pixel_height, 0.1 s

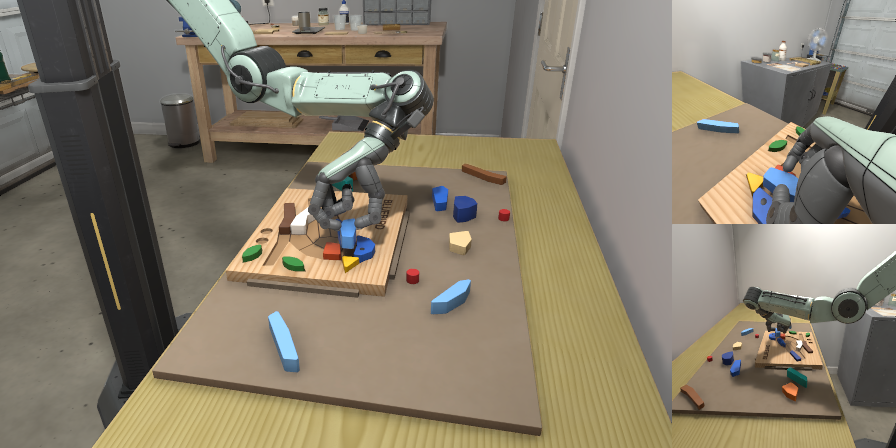R 3 433 789, 2 89 -46, -100 -1 -7, 11, tips 23 35 129, 24 75 131, 8 53 77, -13 51 67. Base. Camera 509, -2 47 88, 100 4 0

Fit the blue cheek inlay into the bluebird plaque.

R345232075500502500489t500505497i501493497m500500500r500500500 B500500500
